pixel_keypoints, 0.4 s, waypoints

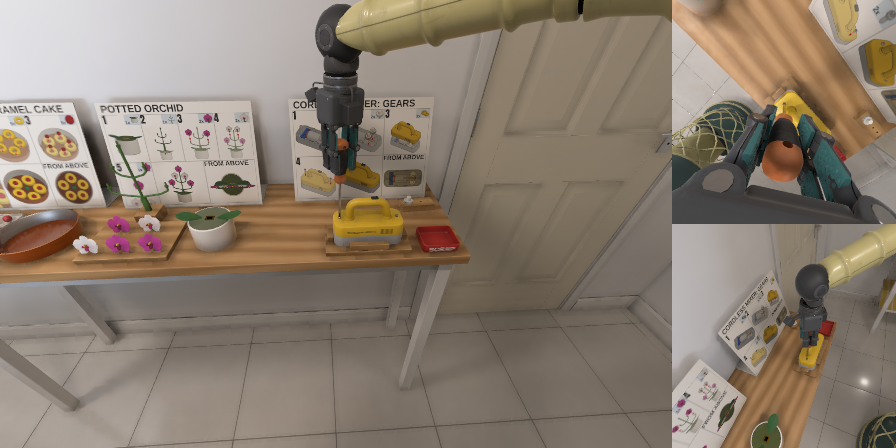R 8 -138 634, 0 79 62, 83 -34 44, 30. Camera 514, 0 -79 -61

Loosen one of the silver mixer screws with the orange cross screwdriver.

R505319501503411492504398508
